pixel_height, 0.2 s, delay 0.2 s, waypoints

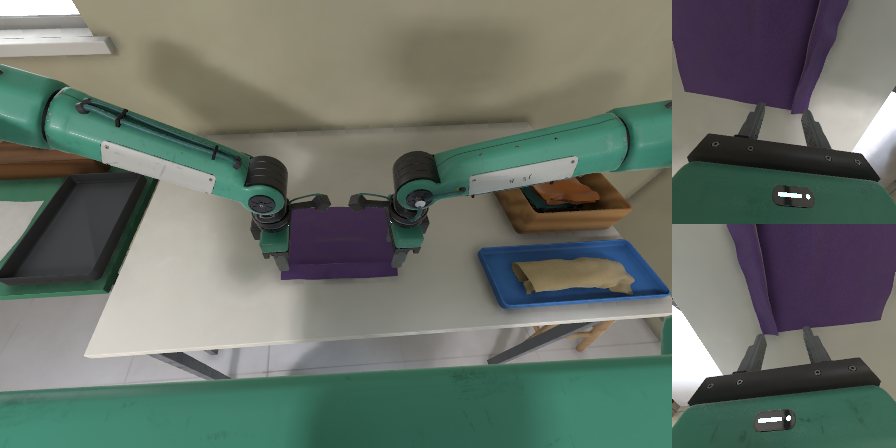R 127 523 323, 0 100 0, -6 0 100, 55. L -113 526 316, 0 100 0, 6 0 -100, 55. Head -3 53. Camera 572, 0 80 60, 100 0 0

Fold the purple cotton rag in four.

R392246048500500500500 L284249047500500500500
